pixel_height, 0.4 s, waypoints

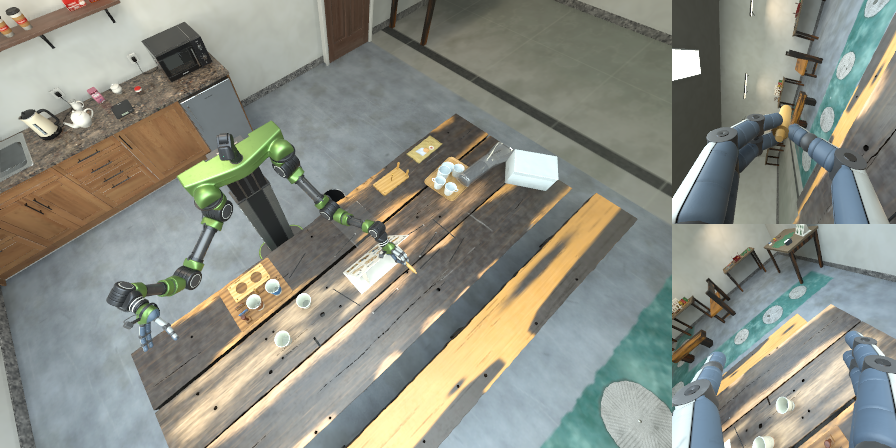R -732 1101 91, 37 51 -77, -91 37 -19, 126, tips 0 -75 146, 12 74 147, -12 74 147. L 283 1475 513, 70 7 -71, -14 99 -4, 5, tips 0 12 143, 12 -10 145, -12 -11 146. Base. Camera 1850, -6 89 46, 100 6 0

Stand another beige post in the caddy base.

R160340749t500500500i500500500m500500500 L417238354473453527495t500482492i500517492m500518491 B500500500
